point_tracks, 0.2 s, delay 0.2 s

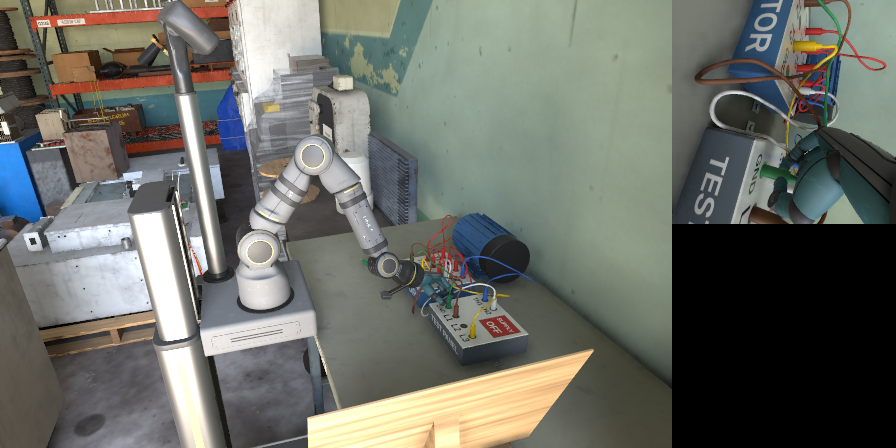R 296 200 1205, 66 74 -12, 59 -41 70, 1, tips 13 29 90, 15 47 93, 5 38 52. Base. Camera 764, -6 -91 -41
0: (418.3, 265.9, 1.219)
1: (448.5, 303.1, 1.197)
2: (451.9, 298.7, 1.212)
3: (0.013, 0.029, 0.090)
4: (0.015, 0.047, 0.093)
5: (0.005, 0.038, 0.052)
base: (0.000, 0.000, 0.000)

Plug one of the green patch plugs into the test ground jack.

0: (418.1, 269.7, 1.224)
1: (447.9, 307.1, 1.202)
2: (451.2, 302.9, 1.217)
3: (0.018, 0.052, 0.075)
4: (0.020, 0.025, 0.075)
